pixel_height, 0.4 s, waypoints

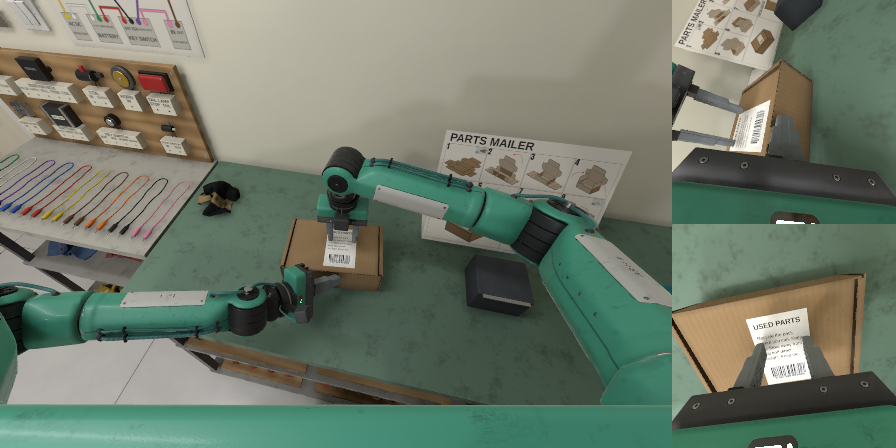R 17 566 432, 0 100 0, 99 0 -12, 47. L -4 597 326, 78 37 51, -6 84 -54, 0. Base. Head 0 50. Camera 669, 0 77 64, 100 0 0

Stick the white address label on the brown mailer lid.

R343227092500500500503 L333279072500500500501 B500500500
